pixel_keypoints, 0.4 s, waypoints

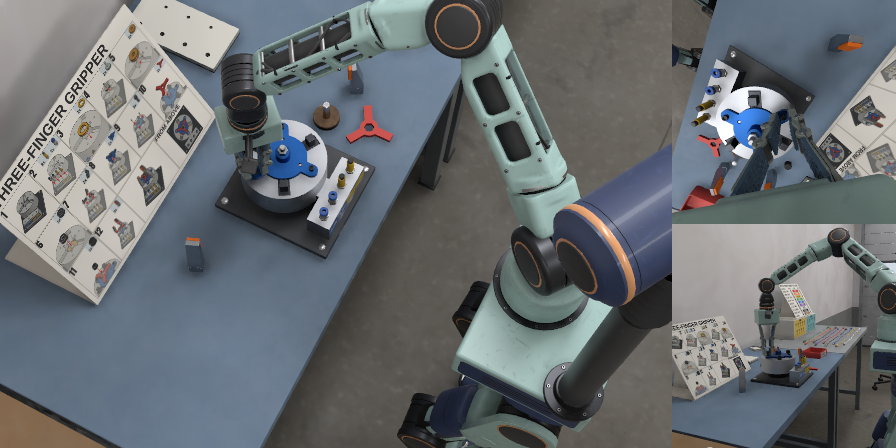R -139 -99 1908, -1 39 92, -95 28 -13, 16. Base. Camera 1849, 1 -39 -92

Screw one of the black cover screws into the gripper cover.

R414363500424401502412424498 B500500500
